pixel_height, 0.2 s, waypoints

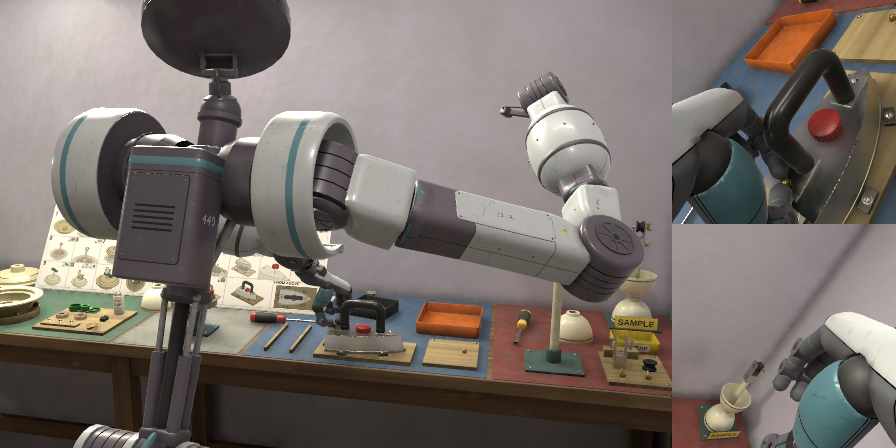R 561 193 1660, 28 93 25, 68 -38 64, 46, tips 22 25 153, 34 91 155, 9 91 154. L -6 615 1730, -1 100 1, -72 -1 -69, 0, tips 23 -44 133, 28 -70 135, 9 -54 89. Base. Camera 677, 0 20 98, 100 0 0

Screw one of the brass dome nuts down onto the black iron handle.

R573165484500500500499t500500500i500500499m500500500 L332325063499461499500t500503500i500498500m500500500 B500500500
